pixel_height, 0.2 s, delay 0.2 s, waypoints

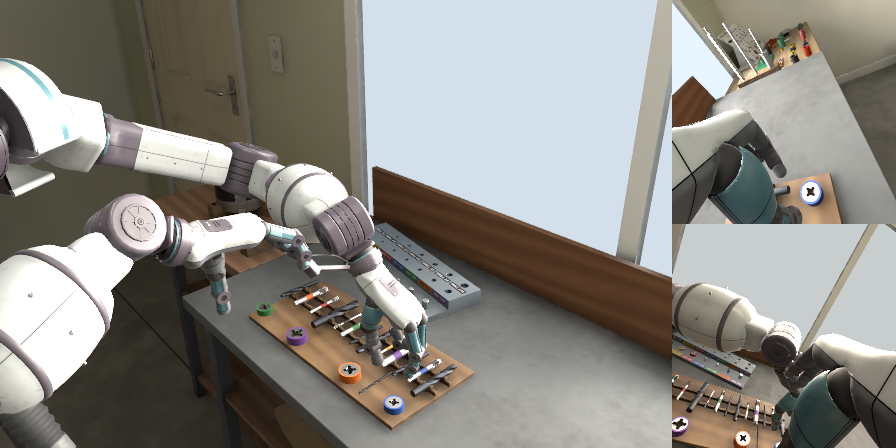R -144 508 855, 27 92 29, 83 -37 41, 119, tips 21 -14 152, 30 130 154, 4 126 155. L 64 698 877, -4 100 -4, -83 -1 55, 24, tips 22 -27 153, 22 -88 154, 9 -54 93. Base. Camera 790, -2 44 90, 100 5 0

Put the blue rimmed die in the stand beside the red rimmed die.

R260278282500501500500t500500500i500500500m501505500 L394383063504490494503t500502500i500497500m500500501 B501500501
